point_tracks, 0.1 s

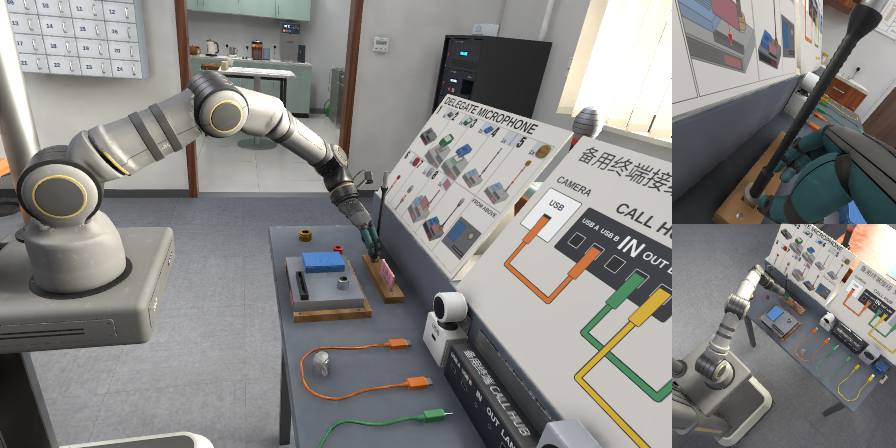R 76 52 891, 27 88 38, 25 32 -91, 24, tips 13 22 104, 20 59 106, 5 58 105. Base. Camera 1266, 8 -90 -42
0: (355.8, 197.6, 0.845)
1: (366.2, 242.9, 0.911)
2: (372.7, 250.3, 0.871)
3: (0.013, 0.022, 0.104)
4: (0.020, 0.059, 0.106)
5: (0.005, 0.058, 0.105)
base: (0.000, 0.000, 0.000)

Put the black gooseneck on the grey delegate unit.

0: (358.4, 198.1, 0.848)
1: (368.5, 243.0, 0.915)
2: (375.5, 250.8, 0.873)
3: (0.013, 0.020, 0.105)
5: (0.005, 0.058, 0.106)
